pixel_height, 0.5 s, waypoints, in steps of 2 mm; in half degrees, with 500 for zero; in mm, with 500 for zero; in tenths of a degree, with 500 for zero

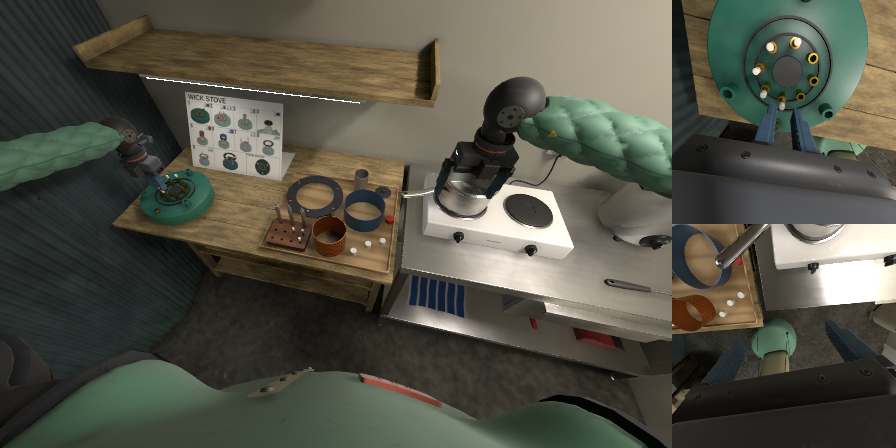R 306 432 424, 0 100 0, 100 0 -9, 110. L -623 628 641, 0 100 0, 97 0 -23, 21. Base. Camera 1556, 0 80 60, 100 0 0

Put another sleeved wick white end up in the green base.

R464190562500500500500 L166192479500500500500 B500500500
